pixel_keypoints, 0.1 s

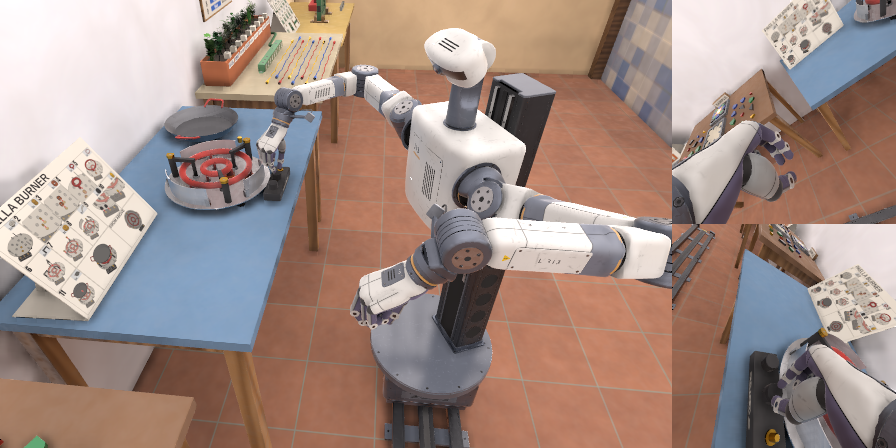R -199 -186 1413, 0 78 63, -58 51 -63, 5, tips 15 31 124, 16 58 126, 6 44 74, -10 40 66, -21 39 59. L 76 163 747, 0 78 63, 100 2 -3, 16, tips 15 -31 124, 24 -62 125, 6 -62 125, -10 -40 66, -21 -39 59. Base. Camera 819, -1 -78 -63

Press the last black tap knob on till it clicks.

R436366500441413498438416502t500505500i500499500m500500500r500500500l500500500 L547565500551638500533637500t500500500i501500500m500500500r500500500l500500500 B500500500
